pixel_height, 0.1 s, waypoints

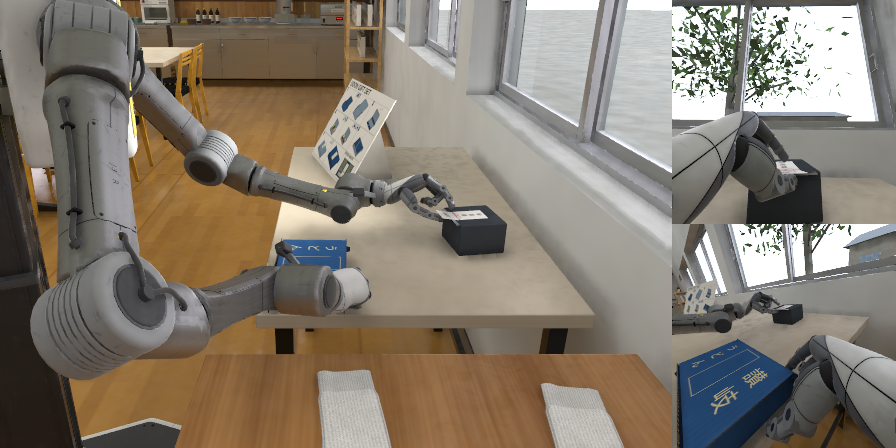R -7 543 943, -27 71 65, 88 -10 47, 49, tips 11 6 134, 16 96 136, 7 47 80, -10 44 71. L 251 484 1243, 72 47 -52, -67 68 -31, 10, tips 15 -32 134, 17 -70 135, 7 -47 81, -10 -43 71. Base. Camera 573, 0 39 92, 100 0 0

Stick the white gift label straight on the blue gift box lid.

R330296031500500499501t500500500i500500500m500500499r500500500 L443207094501500500500t500501500i499499500m500500500r500500499 B500500500
